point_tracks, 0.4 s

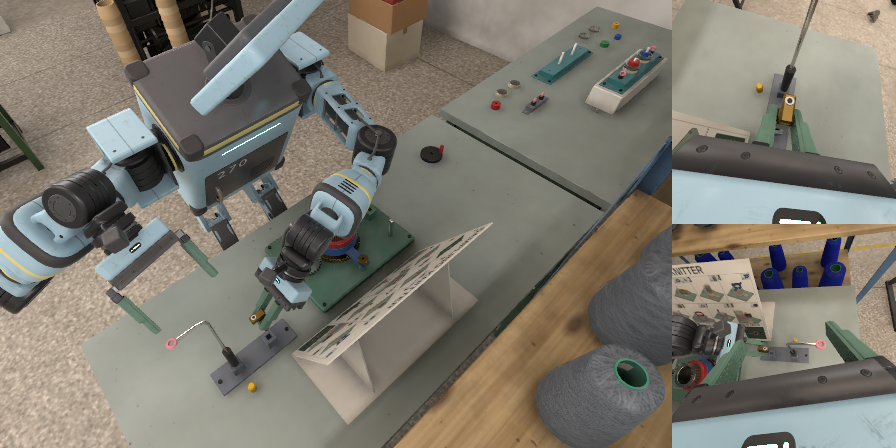R -245 117 652, 60 74 29, -58 66 -48, 110. L -154 196 840, -50 82 29, -66 -57 49, 20. Base. Camera 1750, -4 -62 -78
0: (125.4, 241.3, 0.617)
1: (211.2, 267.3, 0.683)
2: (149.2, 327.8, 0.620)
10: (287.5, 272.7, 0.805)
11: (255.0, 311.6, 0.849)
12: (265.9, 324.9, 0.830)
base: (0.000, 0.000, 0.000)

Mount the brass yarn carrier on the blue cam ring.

0: (125.3, 241.1, 0.617)
1: (211.1, 267.2, 0.683)
2: (149.1, 327.6, 0.620)
10: (303.1, 237.5, 0.780)
11: (269.9, 280.8, 0.822)
12: (279.0, 291.1, 0.807)
